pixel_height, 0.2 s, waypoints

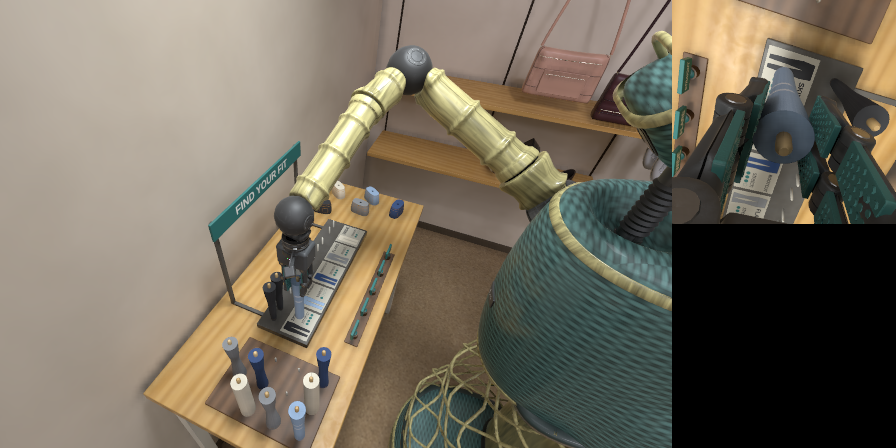R -74 717 564, 0 100 0, -92 0 39, 33. Camera 963, 2 67 74, 100 -4 0

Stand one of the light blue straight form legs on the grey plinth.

R295256243501500500482
